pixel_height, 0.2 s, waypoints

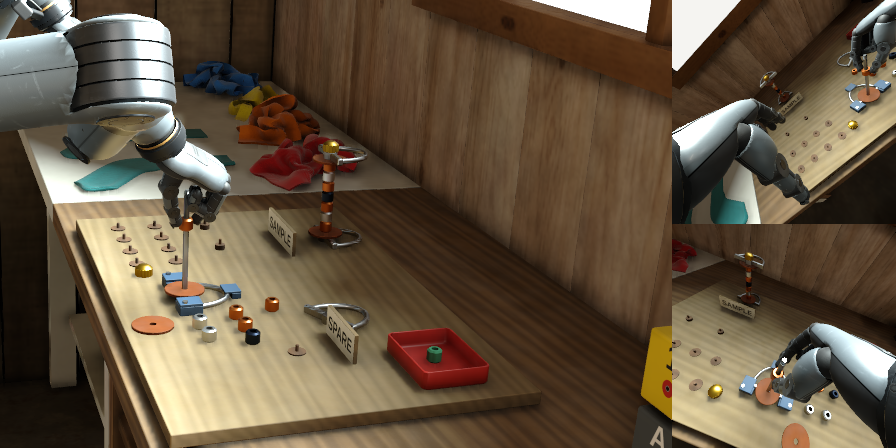R -168 487 1449, -18 94 29, 95 8 31, 6, tips 17 30 123, 25 60 125, 6 45 64, -14 43 56. L -341 389 1656, -1 100 0, -97 -1 -23, 96, tips 17 13 122, 29 -106 123, 6 -107 125, -18 -107 121. Base. Camera 630, 2 32 95, 100 -7 0

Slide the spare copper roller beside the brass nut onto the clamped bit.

R188245101500500500494t503510497i499491497m500500500r500500500 L092105240
